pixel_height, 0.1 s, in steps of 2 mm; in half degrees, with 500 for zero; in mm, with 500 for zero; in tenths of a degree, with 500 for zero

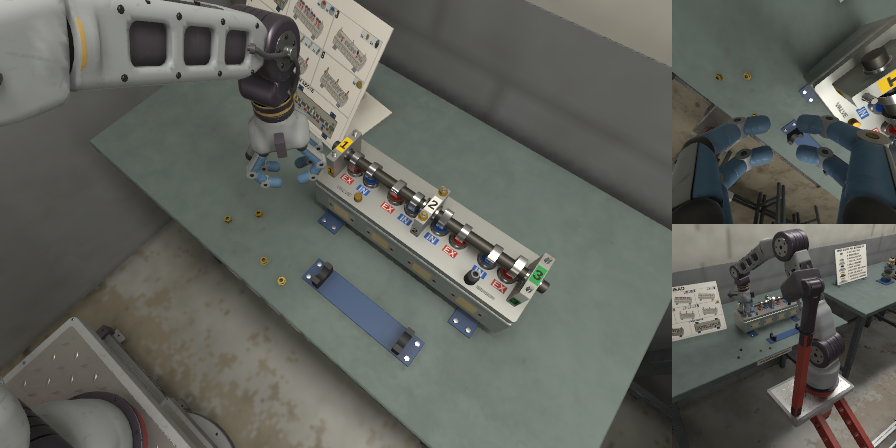R -91 575 364, 3 99 -13, 99 0 17, 25, tips 19 -21 131, 18 20 131, -18 20 131, -18 -20 131. Base. Camera 1639, -1 91 42, 100 1 0

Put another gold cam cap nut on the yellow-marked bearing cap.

R270184516501455501501t500500500i500500500m500500500r500500500 B500500500
